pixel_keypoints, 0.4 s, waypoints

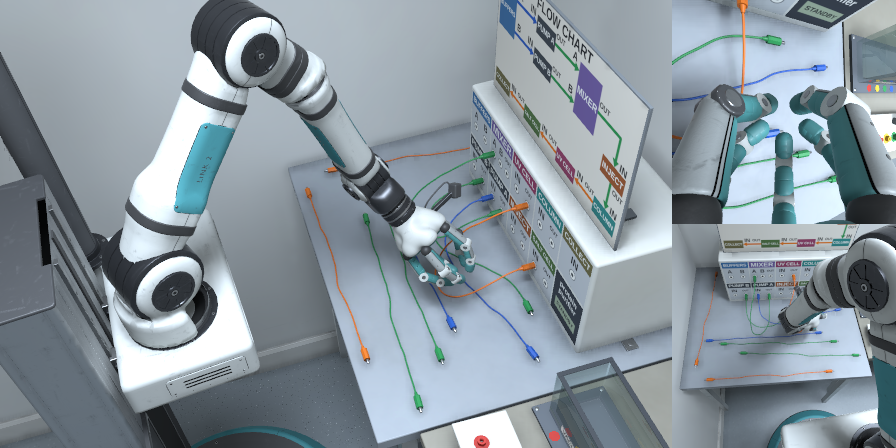R 225 85 1355, 69 67 27, -51 72 -48, 29, tips 0 -23 147, 21 -7 147, 13 18 147, -13 18 147, -22 -7 146. Camera 1170, -10 -69 -72

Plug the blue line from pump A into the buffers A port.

R603527470643596466629617473t500505498i493503497m495493496r505493497l506502497
